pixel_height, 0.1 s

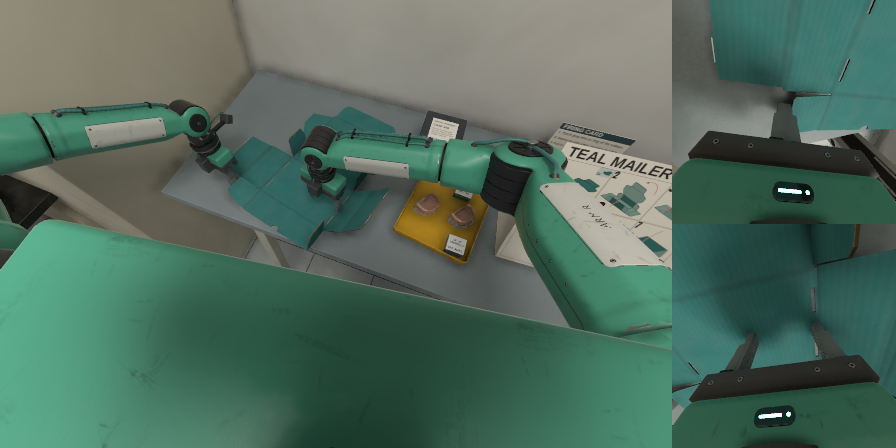R -31 672 419, 1 100 1, 81 0 -58, 80. L -298 667 479, 18 98 -12, 80 -22 -56, 0. Base. Camera 687, 0 89 45, 100 0 0

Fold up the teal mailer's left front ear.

R324199009500500499501 L231178031490500486500 B500500500
